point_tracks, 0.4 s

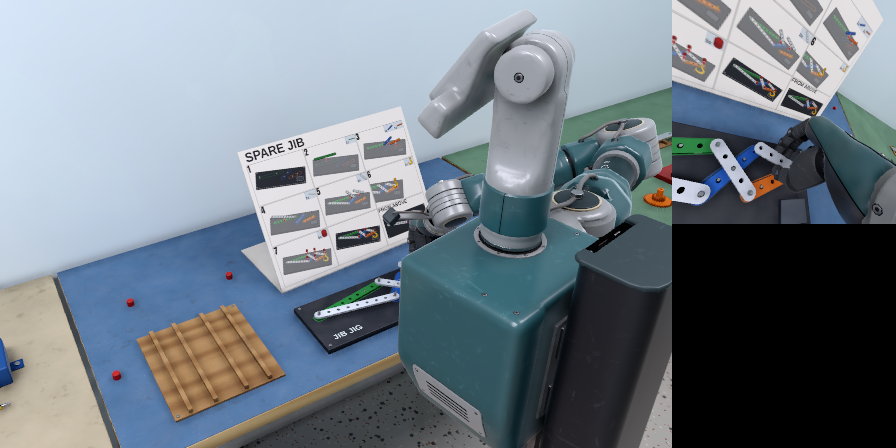R 176 76 1330, 2 84 54, -15 -53 84, 14, tips 15 31 124, 24 60 126, 6 61 125, -10 41 59, -21 41 53. Base. Camera 1615, -2 -85 -53
0: (422.2, 210.1, 1.265)
1: (421.5, 264.0, 1.315)
2: (417.2, 254.6, 1.344)
3: (0.015, 0.031, 0.124)
4: (0.024, 0.060, 0.126)
5: (0.006, 0.061, 0.125)
6: (-0.010, 0.041, 0.059)
7: (-0.021, 0.041, 0.053)
base: (0.000, 0.000, 0.000)

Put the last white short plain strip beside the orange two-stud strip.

0: (421.5, 211.5, 1.267)
1: (420.0, 263.3, 1.323)
2: (417.4, 257.7, 1.340)
3: (0.016, 0.038, 0.123)
4: (0.023, 0.057, 0.124)
5: (0.006, 0.058, 0.124)
